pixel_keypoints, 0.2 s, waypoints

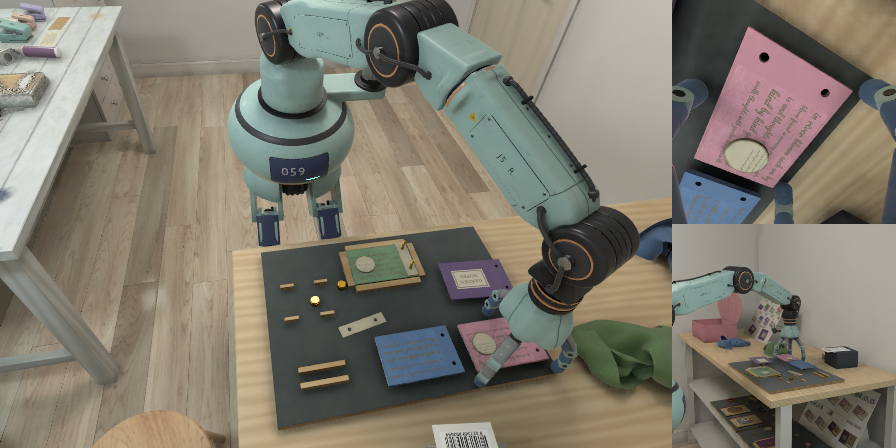R 272 198 638, -5 69 72, 19 72 -67, 130, tips 0 -73 146, 63 36 147, -63 36 147. Base. Camera 615, 4 -69 -72

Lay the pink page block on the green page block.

R702624501654637485690741517t500511501i486492500m512492500 B501501500
